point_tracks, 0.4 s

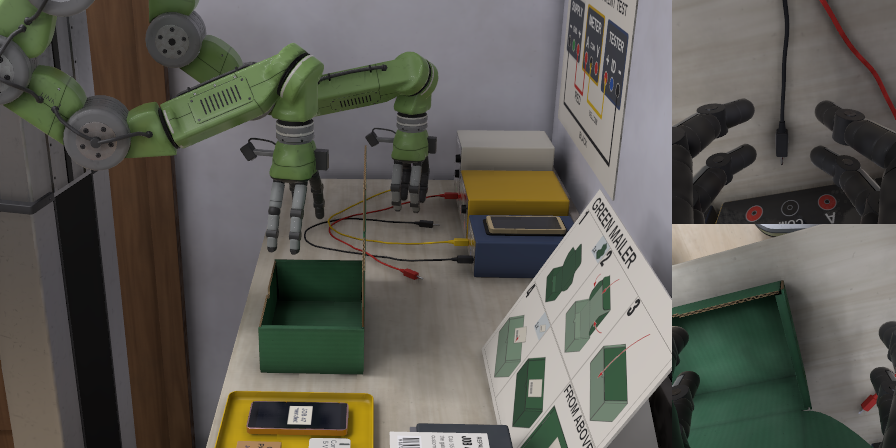R -63 5 1504, 0 92 38, 25 -37 89, 126, tips 18 -74 147, 18 74 147, -18 74 147, -18 -74 147. L 148 -48 1848, 1 92 38, 28 -37 89, 41, tips 19 28 146, 18 -28 147, -18 -28 146, -18 28 146. Base. Camera 719, 0 -92 -38
0: (294.6, 155.7, 1.458)
1: (282.6, 243.6, 1.439)
2: (308.3, 209.9, 1.569)
3: (0.018, -0.074, 0.147)
4: (0.018, 0.074, 0.147)
5: (-0.018, 0.074, 0.147)
6: (-0.018, -0.074, 0.147)
10: (410.5, 141.7, 1.802)
11: (412.2, 194.0, 1.875)
12: (405.8, 204.6, 1.821)
13: (0.019, 0.028, 0.146)
14: (0.018, -0.028, 0.147)
15: (-0.018, -0.028, 0.146)
16: (-0.018, 0.028, 0.146)
base: (0.000, 0.000, 0.000)

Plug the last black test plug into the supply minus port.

0: (294.8, 155.9, 1.458)
1: (282.9, 243.7, 1.439)
2: (308.5, 210.0, 1.569)
10: (417.1, 157.3, 1.810)
11: (415.7, 210.0, 1.877)
12: (411.4, 218.2, 1.836)
13: (0.019, 0.021, 0.146)
14: (0.018, -0.020, 0.147)
15: (-0.018, -0.020, 0.146)
16: (-0.018, 0.020, 0.146)
